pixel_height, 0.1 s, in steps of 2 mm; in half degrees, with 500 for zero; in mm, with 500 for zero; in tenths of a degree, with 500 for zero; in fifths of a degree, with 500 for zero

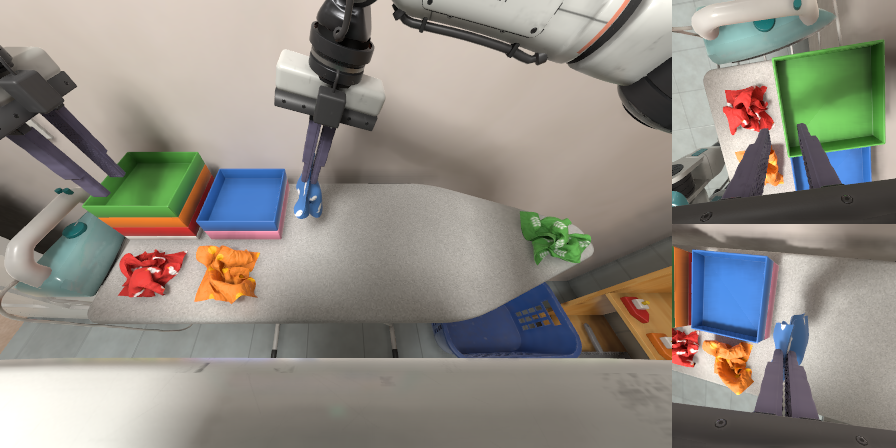R -45 272 299, -27 96 0, 96 27 0, 4. L -390 266 278, 0 100 0, 1 0 100, 36. Base. Head 0 55. Camera 1344, 0 82 57, 100 0 0

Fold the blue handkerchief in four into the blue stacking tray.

R303170537500500502496 B500500500 E500500
